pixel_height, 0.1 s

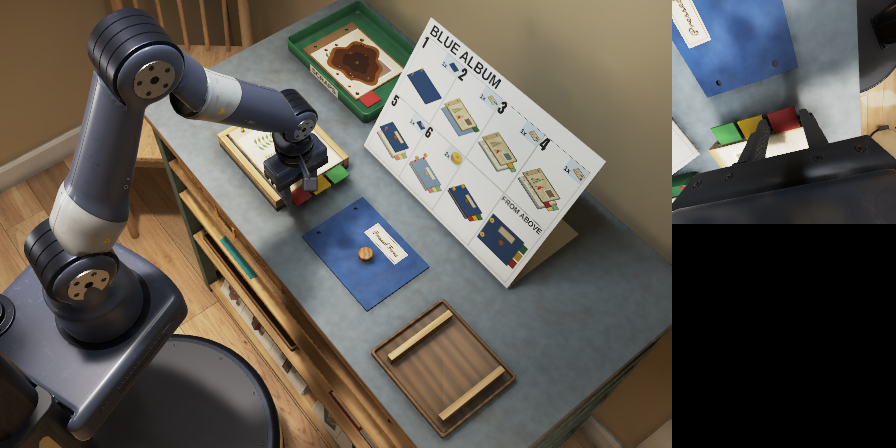R -80 1145 797, 1 100 0, -80 1 -60, 45. Base. Camera 1196, -1 84 53, 100 1 0

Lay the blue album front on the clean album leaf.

R298191054500500500500 B500500500
